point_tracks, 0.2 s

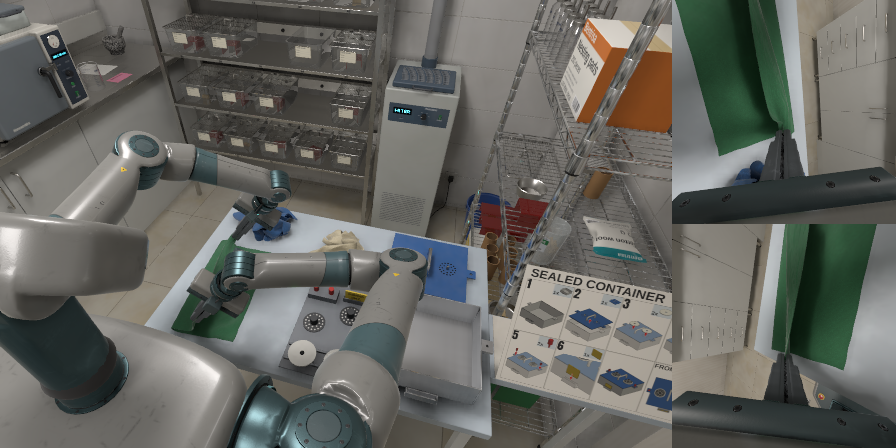R -351 233 961, -58 52 63, 79 55 27, 2. L -307 33 1181, -58 52 63, -79 -54 -28, 2. Base. Camera 912, 2 -74 -68
0: (214.7, 296.1, 0.885)
1: (192.8, 312.7, 0.958)
2: (200.5, 316.9, 0.964)
10: (253.5, 213.0, 1.105)
11: (233.5, 231.7, 1.178)
12: (239.5, 235.5, 1.184)
base: (0.000, 0.000, 0.000)

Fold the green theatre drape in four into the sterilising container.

0: (223.6, 301.1, 0.897)
1: (200.4, 316.9, 0.968)
2: (208.2, 321.2, 0.974)
10: (258.5, 217.6, 1.118)
11: (237.6, 235.6, 1.190)
12: (243.7, 239.5, 1.196)
